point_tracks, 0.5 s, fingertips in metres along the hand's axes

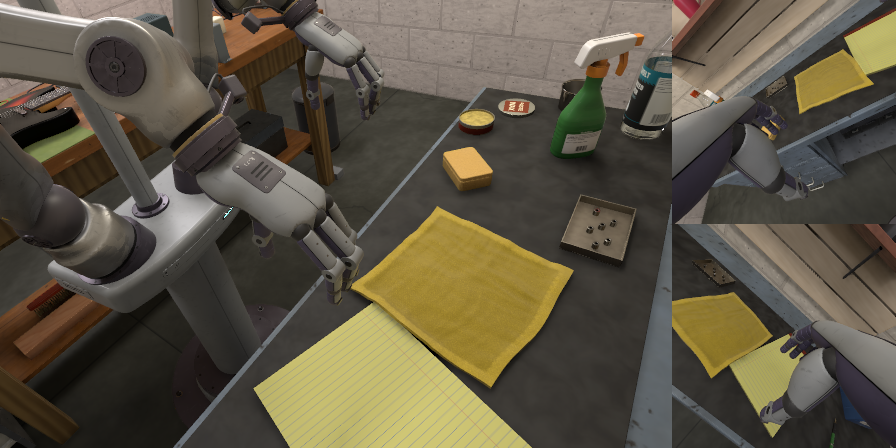R -35 40 464, 12 73 68, 89 23 -40, 90, tips 17 -2 137, 27 104 138, 6 105 138, -17 105 134. L 9 -213 737, 12 73 68, -89 -23 40, 90, tips 17 2 137, 27 -104 138, 6 -105 138, -17 -105 134. Camera 515, -12 -73 -68
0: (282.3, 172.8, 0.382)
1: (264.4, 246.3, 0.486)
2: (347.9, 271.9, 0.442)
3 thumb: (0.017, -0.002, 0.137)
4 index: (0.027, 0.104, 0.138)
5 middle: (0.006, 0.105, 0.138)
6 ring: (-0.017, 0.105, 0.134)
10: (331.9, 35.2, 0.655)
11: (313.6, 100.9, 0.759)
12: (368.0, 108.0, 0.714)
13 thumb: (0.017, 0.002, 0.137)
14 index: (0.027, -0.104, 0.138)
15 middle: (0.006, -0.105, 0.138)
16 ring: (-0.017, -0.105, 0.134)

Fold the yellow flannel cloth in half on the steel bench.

0: (327.3, 166.8, 0.440)
1: (317.0, 235.9, 0.537)
2: (364.3, 252.9, 0.505)
3 thumb: (0.017, 0.018, 0.137)
4 index: (0.025, 0.084, 0.138)
5 middle: (0.005, 0.082, 0.138)
6 ring: (-0.015, 0.083, 0.134)
10: (376.3, 62.4, 0.622)
11: (362.9, 127.7, 0.720)
12: (398.1, 136.1, 0.686)
13 thumb: (0.017, -0.018, 0.137)
14 index: (0.025, -0.083, 0.138)
15 middle: (0.005, -0.082, 0.138)
16 ring: (-0.015, -0.082, 0.134)
